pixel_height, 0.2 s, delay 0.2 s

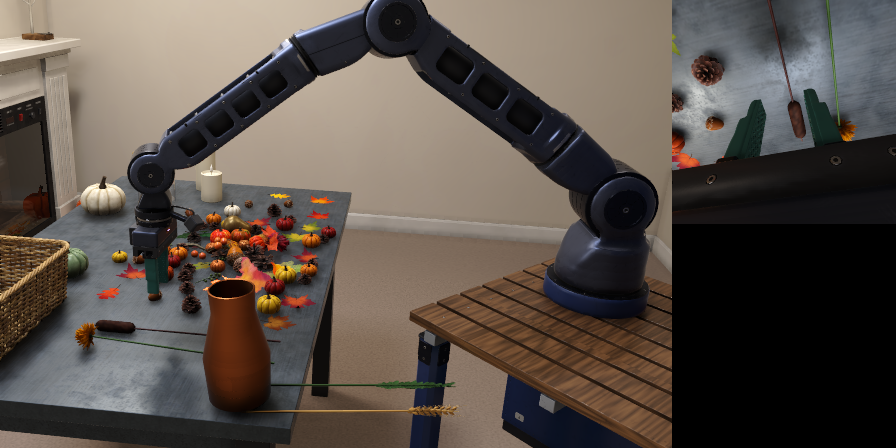R -316 560 1190, 0 100 0, -10 0 -99, 40. Camera 676, 2 34 94, 100 -5 0

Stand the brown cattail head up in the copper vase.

R151288101500500501500
